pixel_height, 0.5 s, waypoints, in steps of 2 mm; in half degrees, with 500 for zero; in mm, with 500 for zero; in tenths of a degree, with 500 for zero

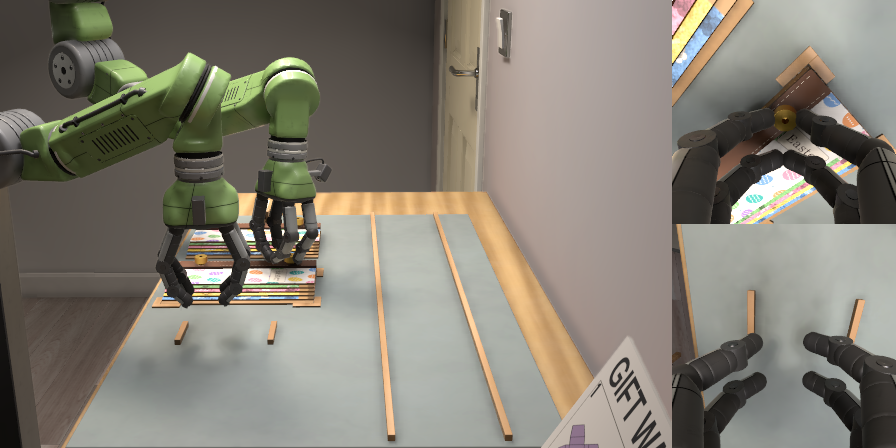R -170 406 1019, 0 100 0, 100 0 9, 32, tips 18 -24 147, 18 24 146, -18 23 146, -18 -23 146. L -88 439 1250, -7 99 -7, 69 0 -72, 14, tips 19 15 146, 18 -14 146, -18 -7 143, -18 6 143. Base. Camera 1289, 0 30 95, 100 1 0

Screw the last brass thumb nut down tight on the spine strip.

R205289442500500500499t500500500i500500500m500500500r500500500 L279250425500628500487t500490496i500513495m500504498r500496498 B500500500
